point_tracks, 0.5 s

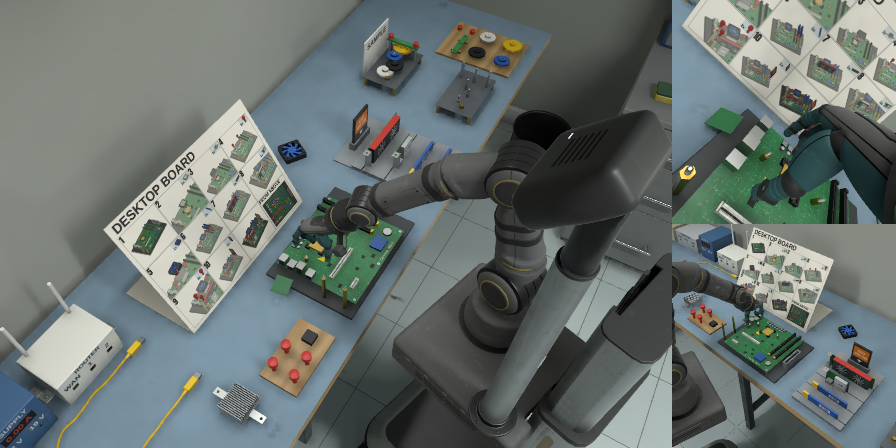R -51 57 1319, -5 67 74, -87 -40 30, 45, tips 13 1 105, 13 81 105, 5 37 63. Base. Camera 1157, 0 -61 -79
0: (312.6, 211.6, 1.230)
1: (324.4, 255.4, 1.309)
2: (298.7, 243.1, 1.329)
3: (0.013, 0.001, 0.105)
4: (0.013, 0.081, 0.105)
5: (0.005, 0.037, 0.063)
base: (0.000, 0.000, 0.000)

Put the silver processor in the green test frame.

0: (284.8, 225.9, 1.258)
1: (290.2, 277.6, 1.307)
2: (270.8, 271.1, 1.321)
3: (0.013, 0.016, 0.104)
4: (0.013, 0.066, 0.105)
5: (0.005, 0.037, 0.061)
